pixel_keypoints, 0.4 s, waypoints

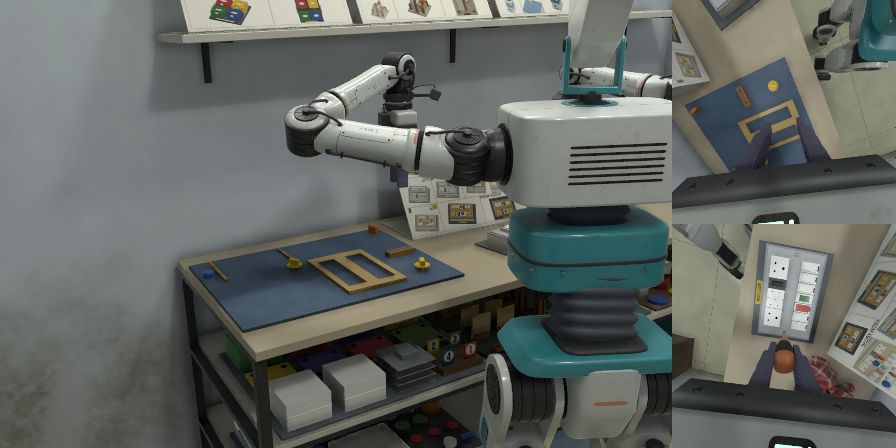R 642 -157 1809, 4 95 31, -59 -23 77, 29. L 148 -105 1534, 3 95 31, 21 30 -93, 46. Base. Camera 634, -4 -95 -31

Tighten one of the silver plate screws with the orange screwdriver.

R732351500729418501728412500 L561357500 B500500500
